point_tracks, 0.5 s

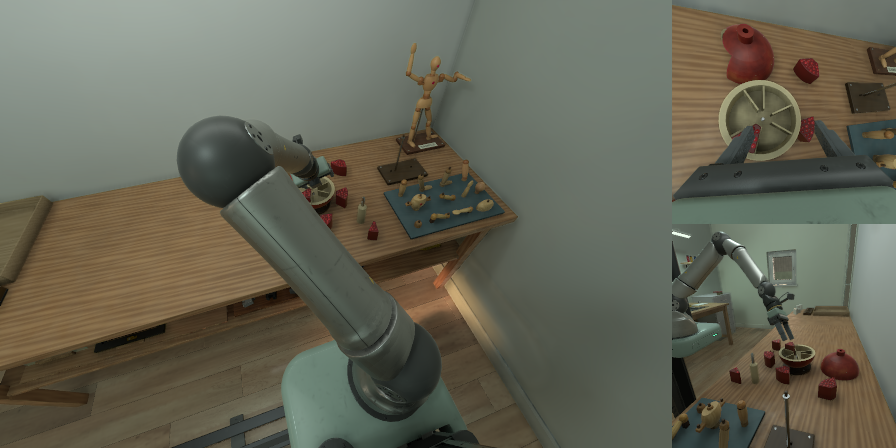R -60 -150 855, 16 5 99, 91 -40 -12, 86. Camera 736, 0 -61 -79
0: (307.8, 169.4, 0.736)
1: (303.0, 185.1, 0.861)
2: (331.5, 171.9, 0.848)

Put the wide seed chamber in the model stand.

0: (314.8, 161.7, 0.749)
1: (314.9, 187.3, 0.866)
2: (338.0, 166.0, 0.859)
